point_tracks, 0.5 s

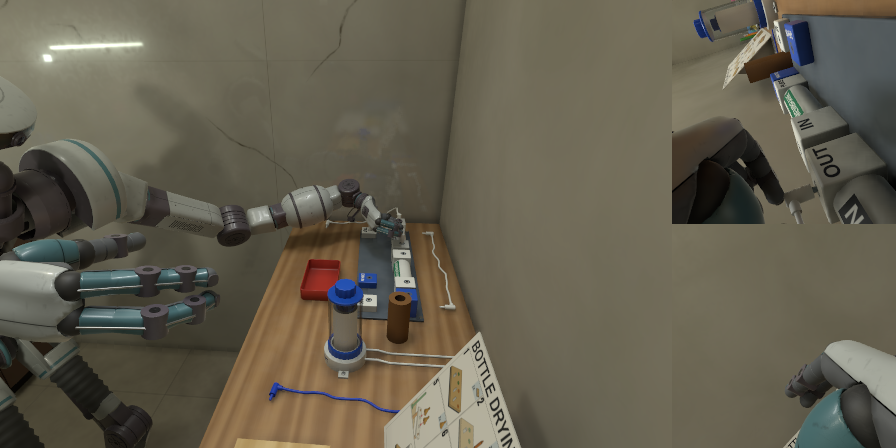R -183 41 407, 64 -15 76, 76 27 -59, 119, tips 21 -14 152, 30 130 154, 6 130 155. L 234 20 1350, 94 33 -3, 17 -38 91, 10, tips 24 -37 134, 26 -80 135, 9 -54 93. Base. Camera 724, -1 -90 -44
0: (16.5, 294.7, 0.316)
1: (130.4, 242.2, 0.448)
2: (197.4, 286.2, 0.366)
3: (0.021, -0.014, 0.152)
4: (0.030, 0.130, 0.154)
5: (0.006, 0.130, 0.155)
10: (369.8, 217.5, 1.354)
11: (402.5, 227.2, 1.364)
12: (402.5, 230.6, 1.336)
13: (0.024, -0.037, 0.134)
14: (0.026, -0.080, 0.135)
15: (0.009, -0.054, 0.093)
base: (0.000, 0.000, 0.000)

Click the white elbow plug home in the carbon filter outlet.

0: (17.9, 295.0, 0.316)
1: (131.4, 242.5, 0.448)
2: (198.5, 286.5, 0.367)
10: (370.0, 222.5, 1.363)
11: (402.5, 232.2, 1.372)
12: (402.4, 235.7, 1.346)
13: (0.024, -0.036, 0.133)
